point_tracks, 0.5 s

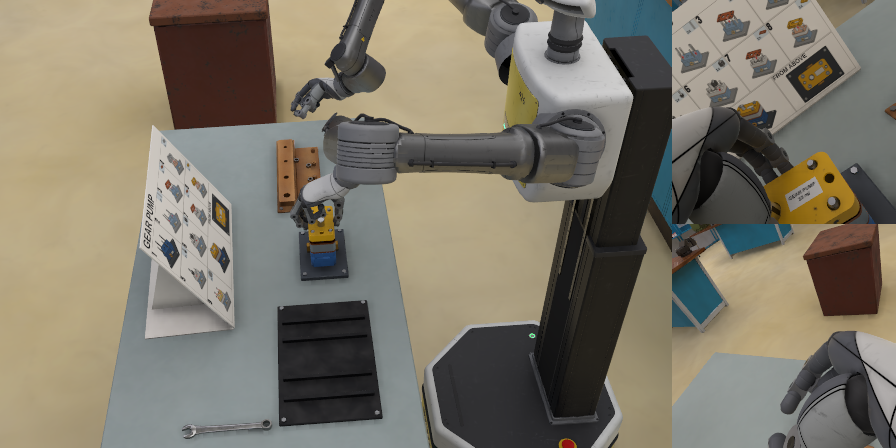R -109 -291 2026, -72 68 16, -25 -46 85, 9, tips 17 32 122, 18 69 124, 7 48 80, -11 44 71. L -36 -7 1772, 3 71 70, 100 -6 1, 51, tips 13 -16 134, 26 -83 136, 6 -83 135, -11 -47 60. Base. Camera 1279, -3 -75 -66
0: (326.1, 78.8, 2.006)
1: (294.3, 113.4, 2.013)
2: (292.0, 109.5, 2.038)
3: (0.017, 0.032, 0.122)
4: (0.018, 0.069, 0.124)
5: (0.007, 0.048, 0.080)
6: (-0.011, 0.044, 0.071)
10: (316.4, 180.1, 1.687)
11: (334.7, 218.9, 1.772)
12: (303.4, 220.6, 1.771)
13: (0.013, -0.016, 0.134)
14: (0.026, -0.083, 0.136)
15: (0.006, -0.083, 0.135)
16: (-0.011, -0.047, 0.060)
base: (0.000, 0.000, 0.000)

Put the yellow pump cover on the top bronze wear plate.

0: (326.4, 78.6, 2.006)
1: (294.5, 113.2, 2.013)
2: (292.3, 109.4, 2.038)
4: (0.017, 0.069, 0.124)
10: (316.8, 183.0, 1.693)
11: (331.0, 221.8, 1.777)
12: (307.9, 222.9, 1.777)
13: (0.015, -0.042, 0.129)
14: (0.025, -0.071, 0.134)
15: (0.006, -0.071, 0.132)
16: (-0.011, -0.046, 0.060)
